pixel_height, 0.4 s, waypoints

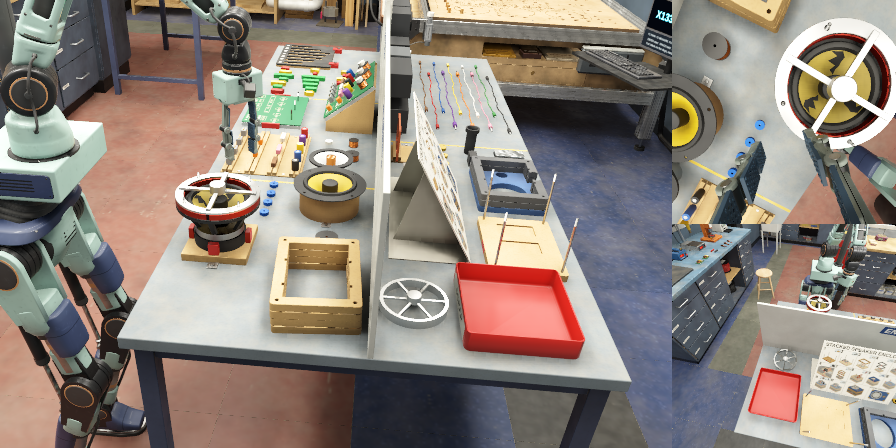R -194 617 1325, 1 100 1, -75 1 -66, 52. Base. Camera 831, 2 53 85, 100 -4 0

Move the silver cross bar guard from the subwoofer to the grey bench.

R214166209499500500500 B500500500
